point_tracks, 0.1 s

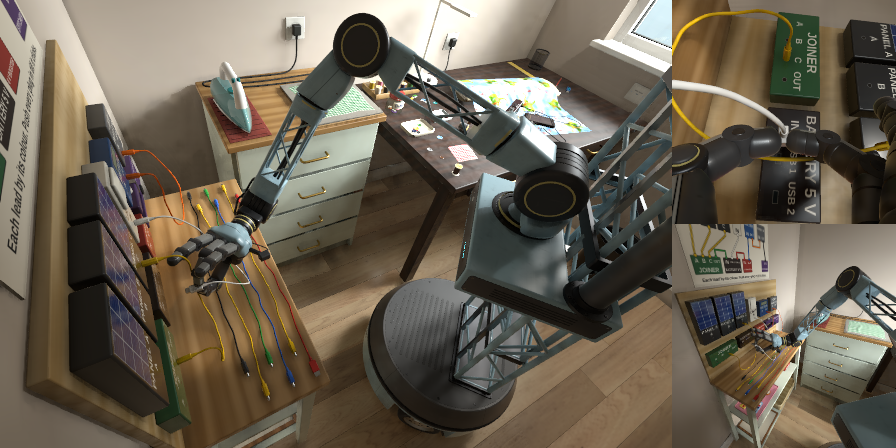R -301 137 716, -33 69 -65, 15 -64 -75, 3, tips 0 -15 157, 30 94 177, 0 11 160, -30 95 177. Base. Camera 1519, 10 -66 -75
0: (226.6, 245.7, 0.794)
1: (197.6, 288.5, 0.724)
2: (195.9, 283.3, 0.707)
3: (0.000, -0.015, 0.157)
4: (0.030, 0.094, 0.177)
5: (0.000, 0.011, 0.160)
6: (-0.030, 0.095, 0.177)
base: (0.000, 0.000, 0.000)

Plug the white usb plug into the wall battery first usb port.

0: (221.6, 247.3, 0.789)
1: (191.5, 290.2, 0.719)
2: (189.8, 285.6, 0.704)
3: (0.000, -0.003, 0.151)
4: (0.030, 0.093, 0.177)
5: (0.000, -0.009, 0.148)
